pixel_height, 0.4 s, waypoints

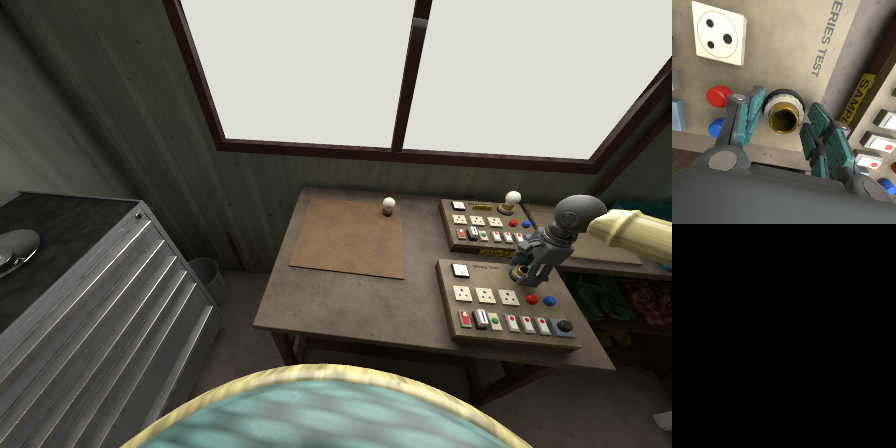R 551 615 419, 0 100 1, 16 -1 99, 58. Base. Camera 690, 0 71 71, 100 0 0

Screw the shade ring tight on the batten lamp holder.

R524271075500407499500
